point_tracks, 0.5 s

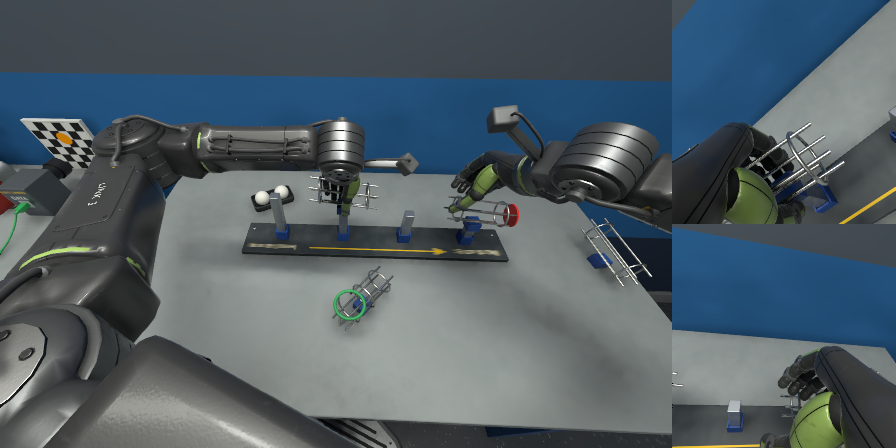R 227 -54 491, -39 46 80, 39 -70 60, 50, tips 15 14 124, 21 80 126, 4 79 125, -12 80 121, -28 82 109. L 22 -46 581, -5 68 73, -9 73 -68, 30, tips 15 -22 124, 22 -67 126, 4 -67 126, -13 -61 121, -28 -63 109. Base. Camera 1385, 0 -66 -75
0: (517.1, 150.3, 0.395)
1: (454.3, 206.7, 0.470)
2: (458.6, 182.9, 0.512)
3: (0.015, 0.014, 0.124)
4: (0.021, 0.080, 0.126)
5: (0.004, 0.079, 0.125)
6: (-0.012, 0.080, 0.121)
7: (-0.028, 0.082, 0.109)
10: (349.6, 155.1, 0.493)
11: (344.2, 210.1, 0.564)
12: (345.6, 194.8, 0.598)
13: (0.015, -0.022, 0.124)
14: (0.022, -0.067, 0.126)
15: (0.004, -0.067, 0.126)
16: (-0.013, -0.061, 0.121)
17: (-0.028, -0.063, 0.109)
base: (0.000, 0.000, 0.000)

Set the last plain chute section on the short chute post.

0: (517.0, 150.3, 0.395)
1: (454.3, 206.8, 0.470)
2: (458.7, 182.8, 0.512)
5: (0.004, 0.080, 0.126)
10: (349.8, 154.2, 0.492)
11: (344.0, 212.9, 0.555)
12: (346.0, 191.1, 0.604)
13: (0.015, -0.014, 0.124)
14: (0.022, -0.080, 0.126)
15: (0.004, -0.080, 0.126)
16: (-0.013, -0.080, 0.121)
17: (-0.028, -0.081, 0.109)
